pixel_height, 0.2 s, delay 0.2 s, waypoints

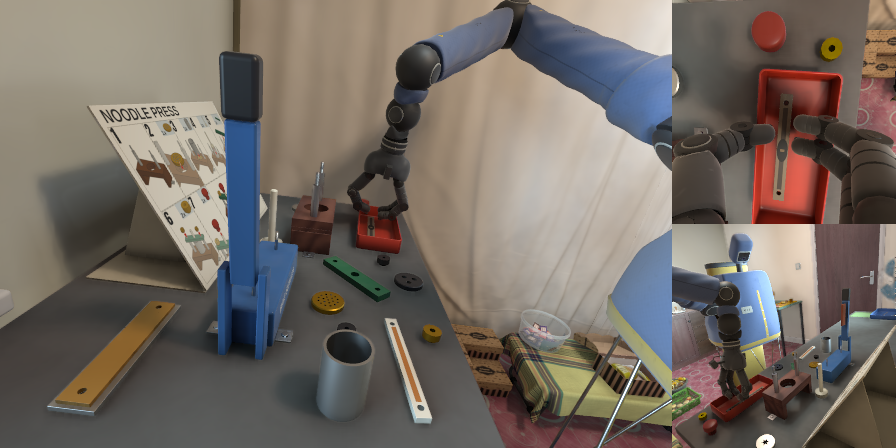R 131 279 838, -8 98 19, 99 10 -7, 20, tips 0 -22 159, 15 20 161, -15 20 161. Base. Camera 316, 4 36 93, 99 -12 0

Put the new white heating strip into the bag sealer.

R374205062499500499504t500498500i500501500m500501500 B500500500
